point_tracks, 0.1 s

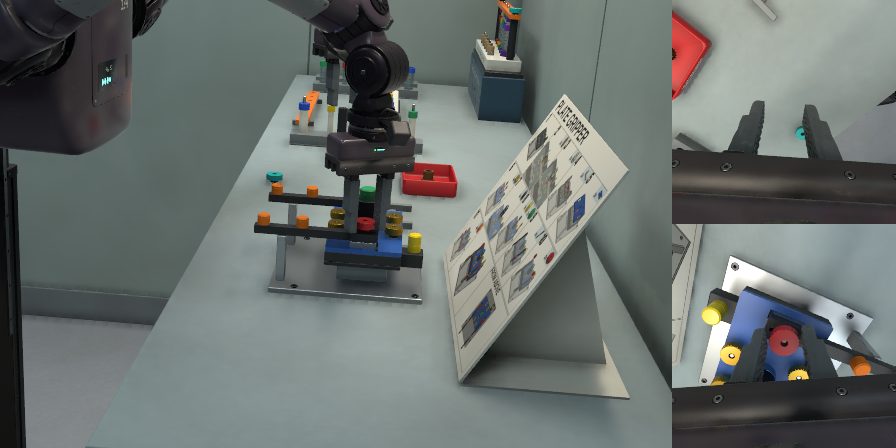R 40 -3 1363, -6 95 32, -91 8 -41, 33. L 13 -219 1748, -6 95 32, -83 13 -55, 36. Base. Camera 525, 6 -95 -32
0: (370.9, 134.2, 1.325)
1: (381.5, 219.1, 1.374)
2: (346.7, 222.0, 1.352)
10: (347.3, 27.1, 1.710)
11: (329.3, 97.8, 1.733)
12: (355.9, 95.9, 1.764)
base: (0.000, 0.000, 0.000)

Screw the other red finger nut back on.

0: (370.9, 134.1, 1.325)
1: (379.3, 218.0, 1.378)
2: (348.2, 223.0, 1.348)
10: (347.1, 27.1, 1.711)
11: (329.2, 97.8, 1.733)
12: (355.8, 95.8, 1.764)
